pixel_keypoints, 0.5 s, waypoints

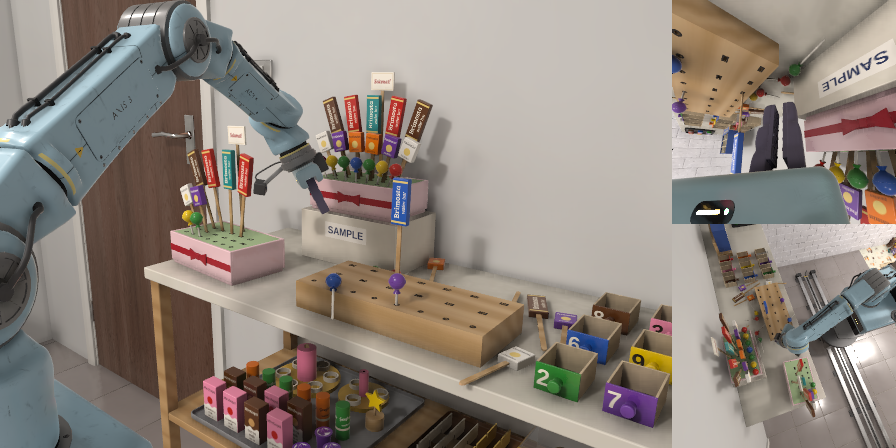R -26 -34 1102, 44 87 20, -14 -15 98, 6. Base. Camera 391, 1 -97 -25

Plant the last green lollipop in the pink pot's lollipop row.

R493425521504514538511504538 B500500500
